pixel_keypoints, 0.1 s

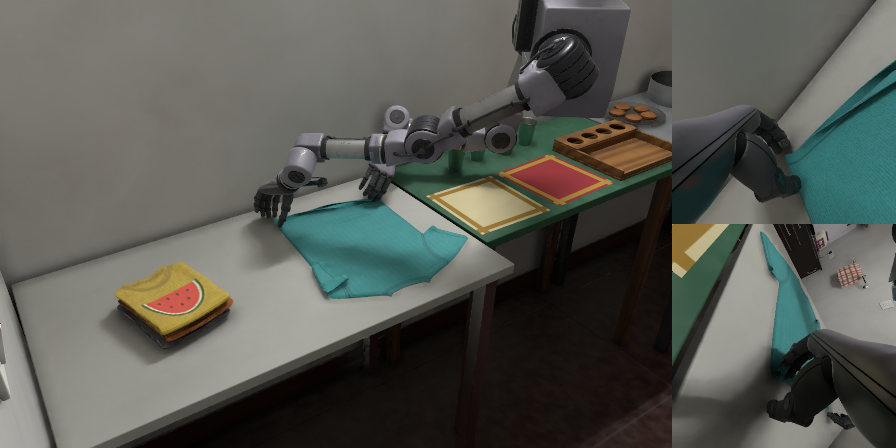R 109 -94 1840, -45 78 44, 5 51 -86, 41, tips 15 19 124, 23 74 126, 5 74 125, -13 75 121, -34 75 109. L -164 -18 1728, -20 89 42, 46 46 -76, 40, tips 15 -19 124, 23 -75 125, 5 -75 125, -13 -75 121, -34 -75 110. Base. Camera 1703, -2 -85 -52

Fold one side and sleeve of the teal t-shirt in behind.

R555400500535443499536456504t500499500i500500500m500501500r500500500l500500500 L447428500443494503436482499t500500500i500500499r500500500l500500500 B500500500
